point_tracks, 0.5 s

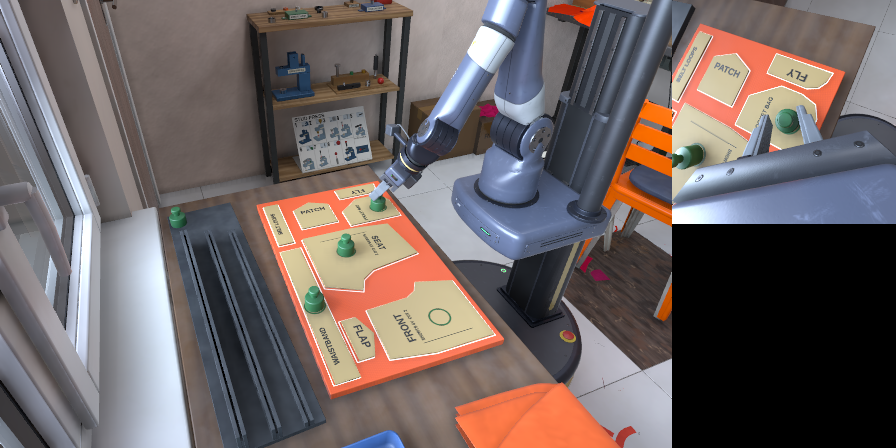R 107 -82 1170, -49 47 74, 51 -53 68, 38. Base. Camera 1450, 0 -79 -61
0: (407.4, 162.1, 1.082)
1: (372.8, 195.3, 1.151)
2: (383.4, 184.1, 1.190)
base: (0.000, 0.000, 0.000)

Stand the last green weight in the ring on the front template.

0: (408.6, 150.8, 1.065)
1: (373.4, 185.2, 1.133)
2: (384.2, 174.2, 1.172)
